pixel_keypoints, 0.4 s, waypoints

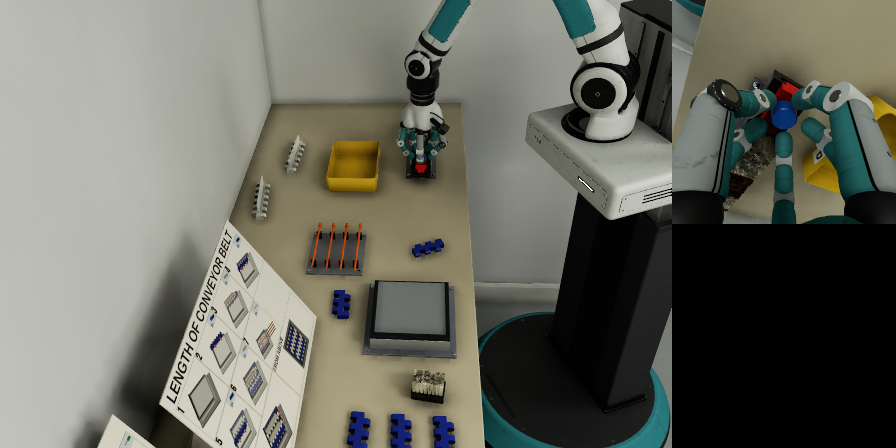R 219 -183 1755, 6 78 62, -88 -25 41, 34, tips 0 -25 146, 24 -8 147, 15 20 147, -15 20 147, -24 -8 146. Base. Camera 1056, -6 -78 -62

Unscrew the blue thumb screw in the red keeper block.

R585331500587400496581386504t500500500i499500499m500500500r500499500l500500500 B500500500
